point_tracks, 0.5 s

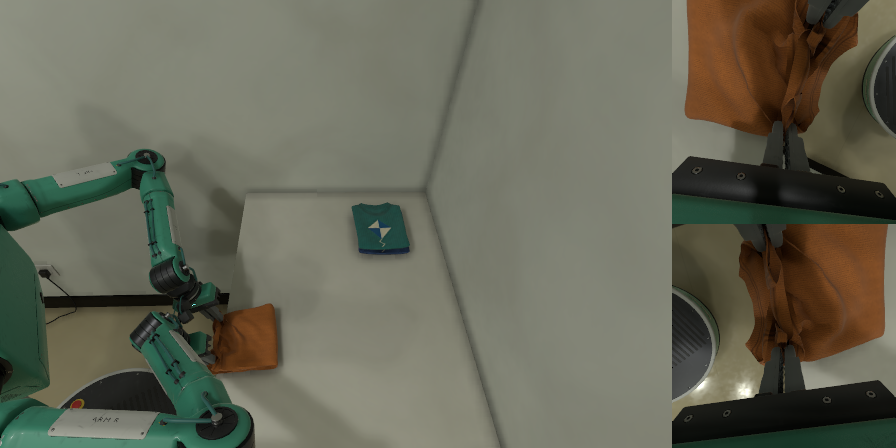R -330 351 997, 32 55 77, 94 -29 -18, 4. L -334 262 1082, 35 66 67, -93 34 15, 4. Base. Camera 1018, 4 -68 -73
0: (178.2, 344.4, 0.904)
1: (203.7, 359.5, 0.999)
2: (211.7, 357.5, 0.995)
10: (190.3, 293.5, 1.001)
11: (212.1, 317.6, 1.084)
12: (219.7, 315.0, 1.080)
base: (0.000, 0.000, 0.000)

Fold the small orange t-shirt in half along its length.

0: (178.1, 344.6, 0.903)
1: (204.2, 359.6, 0.998)
2: (211.0, 357.8, 0.994)
10: (190.2, 293.7, 1.001)
11: (212.6, 317.5, 1.083)
12: (218.9, 315.4, 1.080)
base: (0.001, 0.000, 0.000)
